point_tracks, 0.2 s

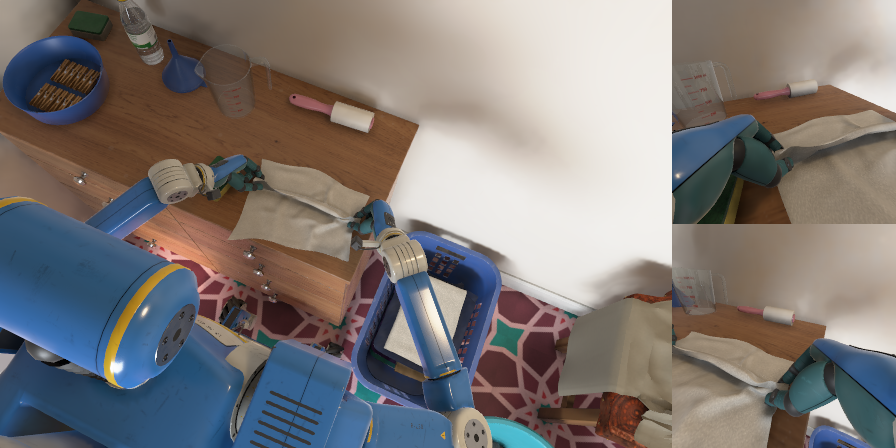R 47 -10 1057, -56 9 82, 35 -88 33, 0, tips 20 32 125, 18 46 124, 6 45 63. L -185 -87 1083, 54 47 70, -32 88 -34, 0, tips 17 -50 119, 16 -61 124, 7 -45 62. Base. Camera 1791, 2 -37 -93
0: (388.9, 213.3, 0.958)
1: (353.6, 222.4, 1.054)
2: (356.4, 214.9, 1.060)
3: (0.020, 0.032, 0.125)
4: (0.018, 0.046, 0.124)
5: (0.006, 0.045, 0.063)
10: (221.6, 158.3, 0.999)
11: (256.1, 190.3, 1.080)
12: (259.3, 183.2, 1.086)
13: (0.017, -0.050, 0.119)
14: (0.016, -0.061, 0.124)
15: (0.007, -0.045, 0.062)
base: (0.000, 0.000, 0.000)

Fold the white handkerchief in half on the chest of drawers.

0: (388.8, 213.2, 0.960)
1: (353.5, 222.4, 1.055)
2: (356.3, 214.9, 1.062)
3: (0.022, 0.078, 0.101)
4: (0.026, 0.012, 0.100)
10: (222.0, 158.5, 1.000)
11: (256.2, 190.7, 1.081)
12: (259.4, 183.5, 1.088)
13: (0.016, -0.047, 0.120)
14: (0.018, -0.051, 0.121)
15: (0.007, -0.045, 0.065)
